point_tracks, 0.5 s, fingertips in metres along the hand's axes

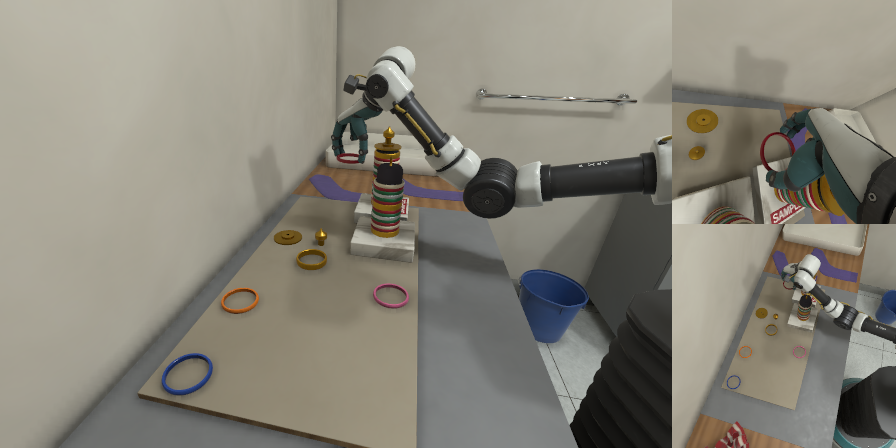R 36 -172 838, -2 89 45, -65 -35 67, 64, tips 16 8 124, 24 87 125, 6 87 125, -10 41 60, -22 41 54. Base. Camera 438, 2 -89 -45
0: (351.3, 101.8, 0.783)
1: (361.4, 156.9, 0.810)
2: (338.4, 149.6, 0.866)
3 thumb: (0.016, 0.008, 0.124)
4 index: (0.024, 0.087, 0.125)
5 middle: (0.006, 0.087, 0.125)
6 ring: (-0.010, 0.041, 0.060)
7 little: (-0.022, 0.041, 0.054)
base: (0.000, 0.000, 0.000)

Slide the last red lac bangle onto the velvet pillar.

0: (369.2, 76.5, 0.755)
1: (380.0, 132.8, 0.796)
2: (353.0, 129.8, 0.822)
3 thumb: (0.016, 0.013, 0.124)
4 index: (0.024, 0.084, 0.125)
5 middle: (0.006, 0.083, 0.125)
7 little: (-0.021, 0.041, 0.055)
